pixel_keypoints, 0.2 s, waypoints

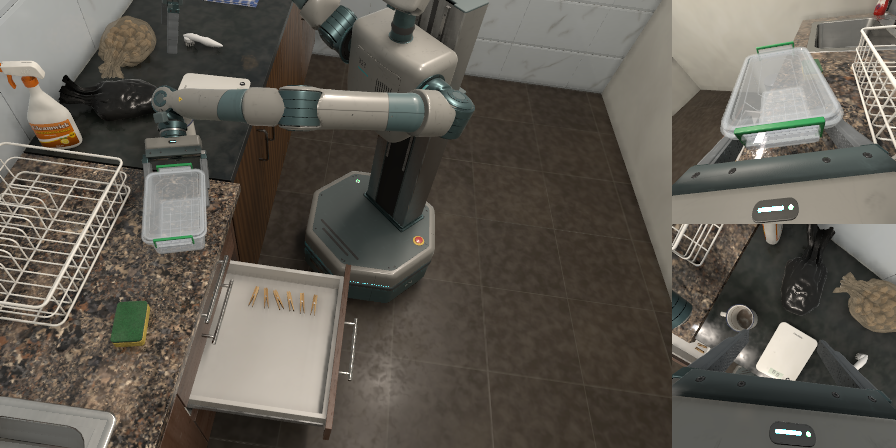R -456 -518 1293, -27 62 74, -31 -78 54, 128. L -383 -47 1160, 12 99 -9, -98 10 -16, 117. Camera 1424, 7 -59 -80

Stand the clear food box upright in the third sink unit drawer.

R334153500337239500330194500 L345405495321479496374473493
